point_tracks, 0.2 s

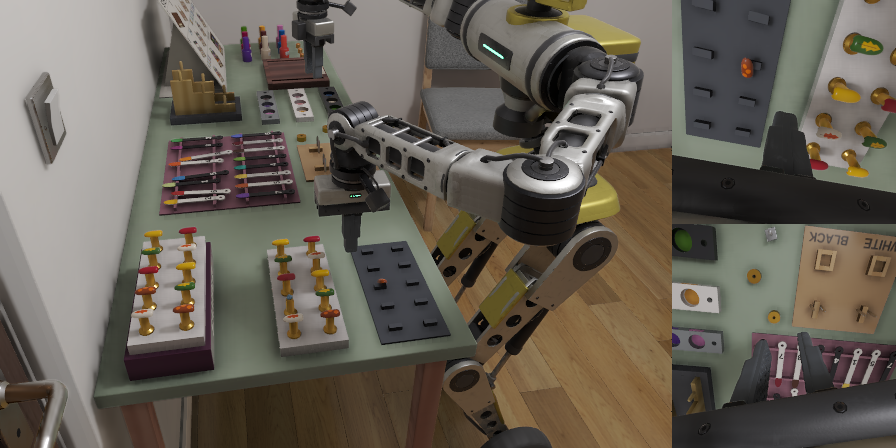R -51 -352 1295, -1 82 57, 49 50 -71, 27. L 24 31 927, -1 82 57, -98 10 -15, 0. Base. Camera 636, 1 -82 -57
0: (311.8, 15.3, 1.226)
1: (307.8, 66.1, 1.312)
2: (317.4, 72.4, 1.278)
10: (351.4, 178.9, 0.858)
11: (343.6, 242.8, 0.925)
12: (355.6, 241.6, 0.928)
base: (0.000, 0.000, 0.000)

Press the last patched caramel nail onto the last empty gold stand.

0: (312.0, 15.2, 1.226)
1: (307.9, 66.0, 1.312)
2: (317.5, 72.4, 1.278)
10: (377.6, 190.5, 0.835)
11: (367.8, 255.2, 0.902)
12: (380.4, 253.8, 0.905)
